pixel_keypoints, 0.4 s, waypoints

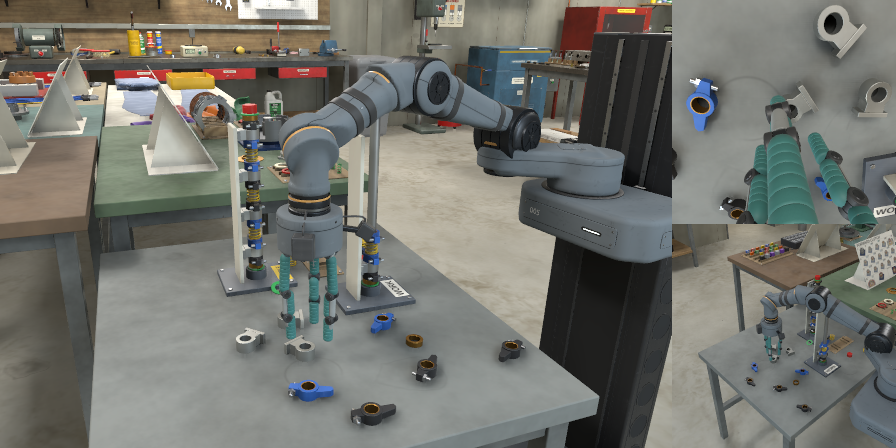R -41 165 920, 0 94 34, -81 -21 55, 53. Base. Camera 529, 1 -94 -34

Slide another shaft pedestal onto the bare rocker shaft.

R474587515492696515457675514 B500500500
